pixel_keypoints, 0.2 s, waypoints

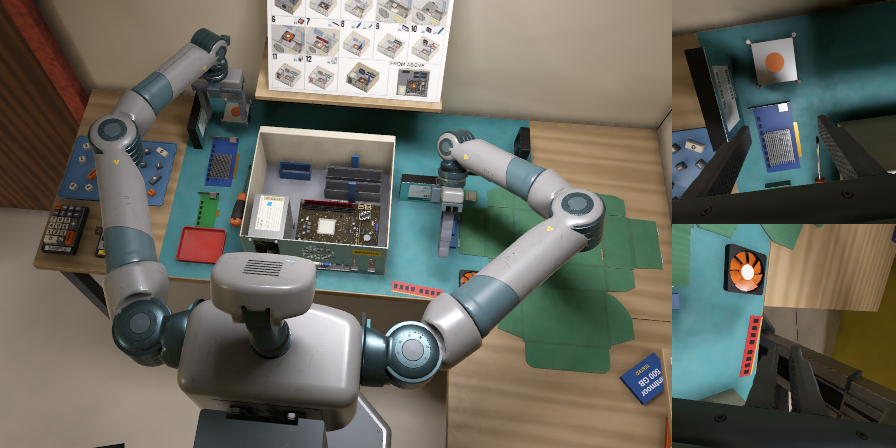R 260 64 1542, -6 95 31, -8 31 -95, 14. L -300 -303 1739, 1 45 89, 100 8 -5, 85. Base. Camera 2401, -1 -45 -89

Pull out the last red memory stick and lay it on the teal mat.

R591436484585503488586512489 L383292501 B500500500
